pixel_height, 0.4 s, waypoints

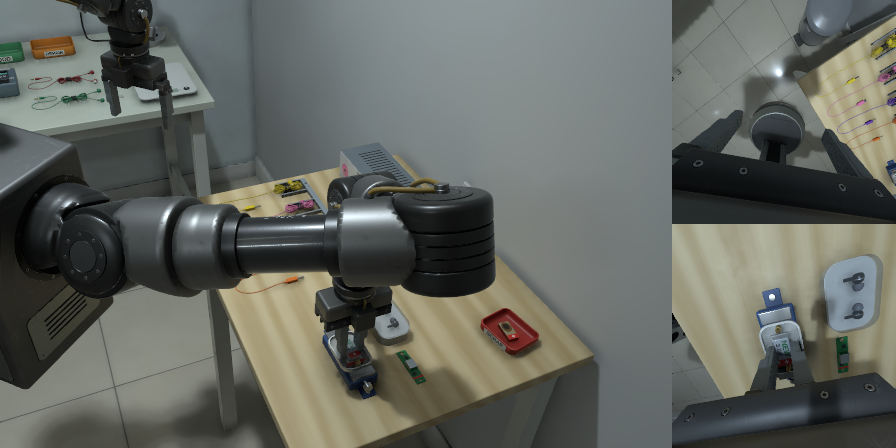R 56 793 702, 0 100 0, 91 0 42, 19. L -353 612 1111, 0 100 0, 93 0 -38, 110. Camera 836, 3 61 79, 100 -4 0

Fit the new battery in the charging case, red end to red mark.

R349345039500500500495 L140114224500500500500
